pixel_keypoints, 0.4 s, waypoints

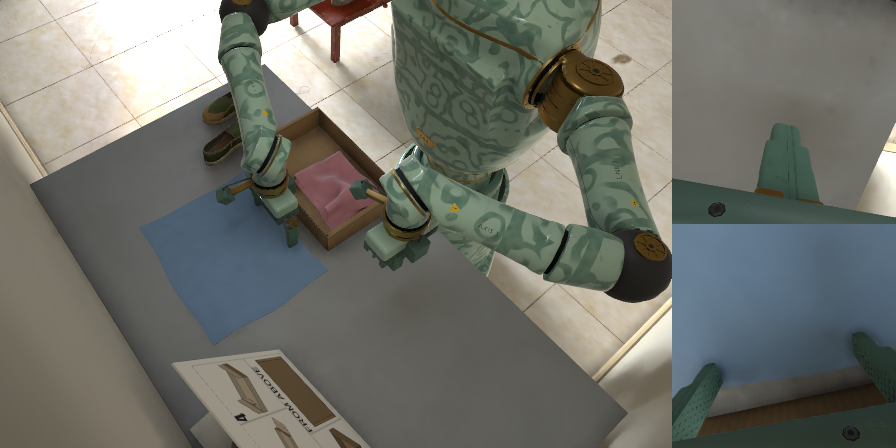R -121 -8 1072, -2 52 85, -59 -69 41, 110. L 98 62 894, -2 52 85, 80 -50 33, 0. Base. Camera 926, 2 -52 -85

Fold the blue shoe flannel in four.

R416419464441510466408441470 L546503505555540515521576495 B500500500
